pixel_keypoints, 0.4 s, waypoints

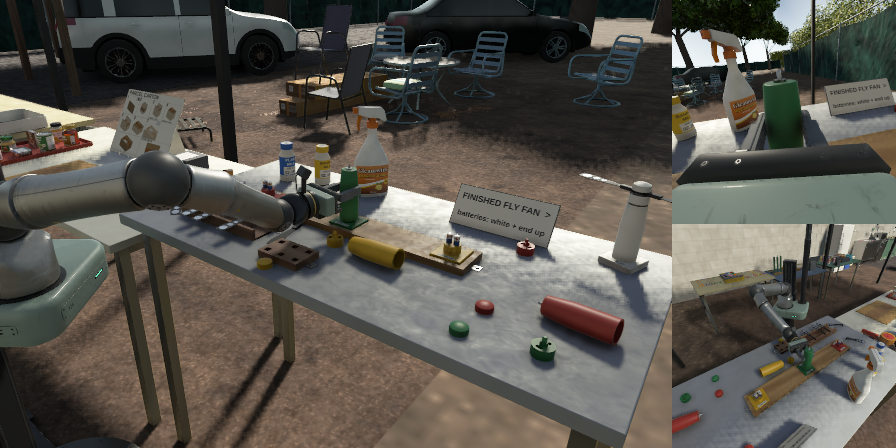R 33 -91 1305, 75 -32 57, 66 31 -69, 44. Base. Camera 566, 0 -91 -41

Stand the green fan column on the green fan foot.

R475466499501439503522452495 B500500500
